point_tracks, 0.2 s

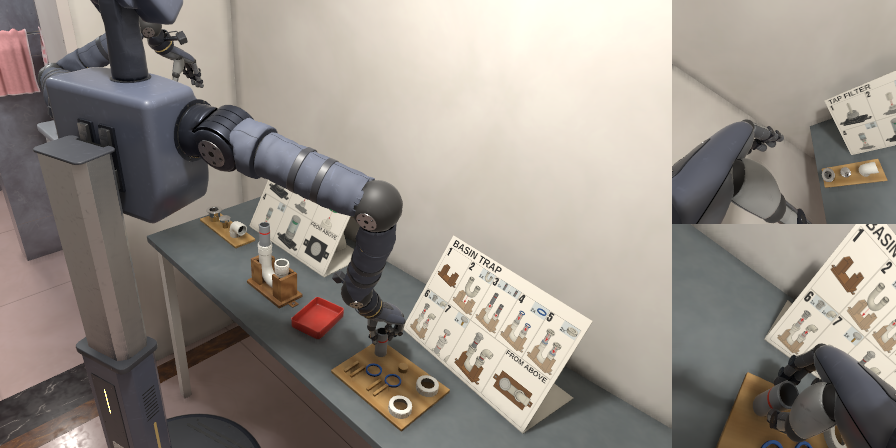R 120 293 1375, -3 87 50, 84 -25 49, 26, tips 15 25 125, 24 66 125, 6 65 125, -10 40 65, -21 39 59. L -453 -413 1606, -3 87 50, -48 42 -77, 96, tips 15 12 123, 21 -106 124, 4 -106 125, -13 -107 122, -28 -104 102. Base. Camera 1001, 3 -87 -50
0: (385.0, 299.0, 1.316)
1: (374.3, 338.8, 1.364)
2: (388.2, 332.6, 1.386)
3: (0.015, 0.025, 0.125)
4: (0.024, 0.066, 0.125)
5: (0.006, 0.065, 0.125)
6: (-0.010, 0.040, 0.065)
7: (-0.021, 0.039, 0.059)
10: (181.3, 46.1, 1.547)
11: (172.0, 91.4, 1.562)
12: (198.7, 82.8, 1.651)
13: (0.015, 0.012, 0.123)
14: (0.021, -0.106, 0.124)
15: (0.004, -0.106, 0.125)
16: (-0.013, -0.107, 0.122)
17: (-0.028, -0.104, 0.102)
base: (0.000, 0.000, 0.000)

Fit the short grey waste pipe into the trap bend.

0: (385.1, 298.9, 1.315)
1: (376.9, 337.6, 1.368)
2: (385.8, 333.7, 1.382)
3: (0.017, 0.047, 0.118)
4: (0.022, 0.055, 0.122)
5: (0.005, 0.055, 0.121)
6: (-0.010, 0.040, 0.063)
7: (-0.020, 0.039, 0.057)
10: (181.2, 46.1, 1.547)
11: (172.0, 91.4, 1.562)
12: (198.7, 82.8, 1.651)
